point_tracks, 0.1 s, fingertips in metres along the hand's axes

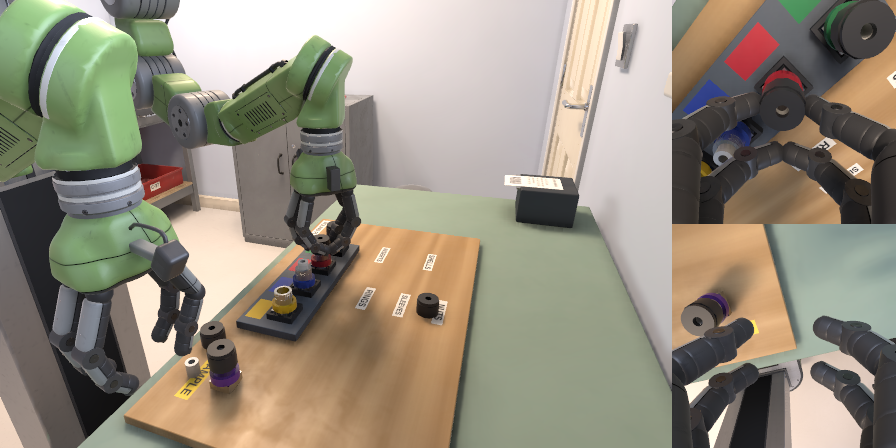R -180 121 397, 3 91 40, -56 35 -75, 40, tips 18 -28 147, 18 28 147, -18 28 147, -18 -28 146. L -17 31 660, 2 91 41, 92 -18 35, 25, tips 18 19 146, 18 -22 147, -18 -6 142, -18 5 142. Base. Camera 374, -2 -91 -40
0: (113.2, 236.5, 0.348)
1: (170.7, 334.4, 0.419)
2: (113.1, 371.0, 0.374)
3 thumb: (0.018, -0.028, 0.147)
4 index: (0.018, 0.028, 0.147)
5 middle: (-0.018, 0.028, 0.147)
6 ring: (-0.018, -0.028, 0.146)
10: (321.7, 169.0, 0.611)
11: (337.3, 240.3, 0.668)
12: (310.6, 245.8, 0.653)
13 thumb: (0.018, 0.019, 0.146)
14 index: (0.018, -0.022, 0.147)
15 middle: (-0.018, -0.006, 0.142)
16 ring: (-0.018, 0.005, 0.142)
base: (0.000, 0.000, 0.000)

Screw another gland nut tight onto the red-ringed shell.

0: (113.2, 236.6, 0.348)
1: (170.6, 334.4, 0.419)
2: (113.1, 371.0, 0.374)
6 ring: (-0.018, -0.028, 0.147)
10: (315.7, 169.9, 0.611)
11: (328.5, 244.3, 0.657)
12: (309.1, 243.9, 0.660)
13 thumb: (0.018, 0.002, 0.139)
14 index: (0.018, 0.004, 0.137)
15 middle: (-0.018, 0.001, 0.138)
16 ring: (-0.018, -0.002, 0.138)
